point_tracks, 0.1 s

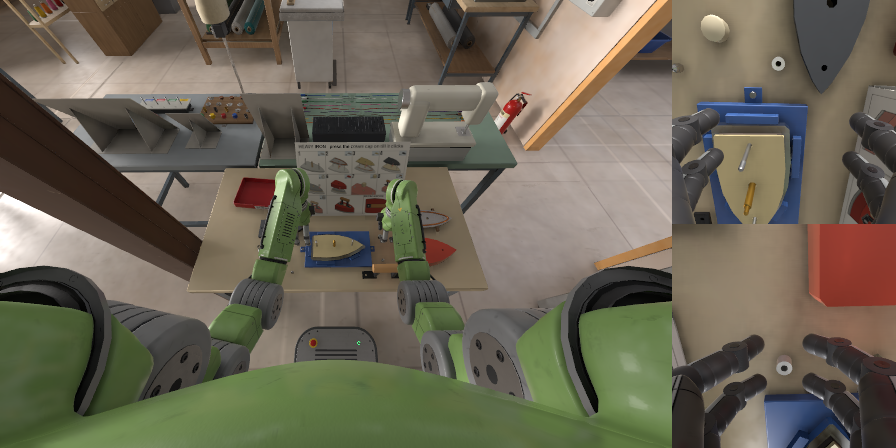R 196 35 880, 0 50 87, 1 87 -50, 30, tips 19 -23 147, 18 23 147, -18 23 146, -18 -23 146. L -117 15 820, 0 49 87, -1 -87 49, 104, tips 18 60 147, 18 -60 146, -18 -60 146, -18 60 146. Base. Head 0 60. Camera 823, 0 -50 -87
0: (391.4, 215.8, 0.776)
1: (384.1, 226.4, 0.893)
2: (385.6, 237.6, 0.868)
3: (0.019, -0.023, 0.147)
4: (0.018, 0.023, 0.147)
5: (-0.018, 0.023, 0.146)
6: (-0.018, -0.023, 0.146)
10: (298.4, 209.3, 0.715)
11: (304.0, 212.6, 0.850)
12: (302.0, 242.4, 0.790)
13: (0.018, 0.060, 0.147)
14: (0.018, -0.060, 0.146)
15: (-0.018, -0.060, 0.146)
16: (-0.018, 0.060, 0.146)
base: (0.000, 0.000, 0.000)
head: (0.001, 1.049)

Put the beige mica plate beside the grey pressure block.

0: (391.4, 215.8, 0.776)
1: (384.1, 226.4, 0.892)
2: (385.6, 237.7, 0.867)
3: (0.019, -0.022, 0.147)
4: (0.018, 0.023, 0.146)
5: (-0.018, 0.022, 0.146)
10: (312.3, 212.7, 0.702)
11: (315.8, 215.8, 0.837)
12: (314.6, 246.3, 0.776)
13: (0.018, 0.060, 0.146)
15: (-0.018, -0.059, 0.146)
head: (0.001, 1.047)
